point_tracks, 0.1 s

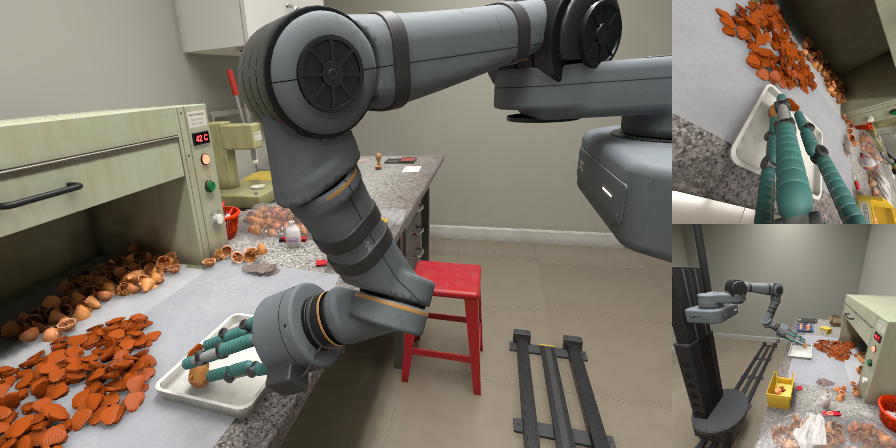R -178 188 572, -80 37 47, -48 -87 -12, 33. Base. Camera 1163, -7 -94 -32
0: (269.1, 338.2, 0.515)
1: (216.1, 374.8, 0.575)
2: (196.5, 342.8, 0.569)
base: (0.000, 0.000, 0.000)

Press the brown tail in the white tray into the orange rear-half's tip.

0: (268.3, 337.0, 0.515)
1: (215.9, 374.2, 0.575)
2: (196.9, 344.1, 0.569)
